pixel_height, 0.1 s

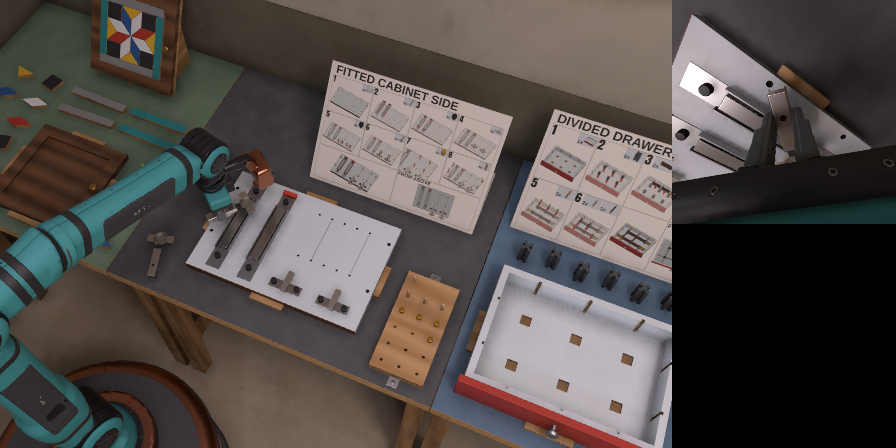R -280 1361 861, -1 100 1, -45 -1 90, 18. Camera 1425, -1 85 52, 100 1 0

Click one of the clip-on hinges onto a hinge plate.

R227219064499544500482
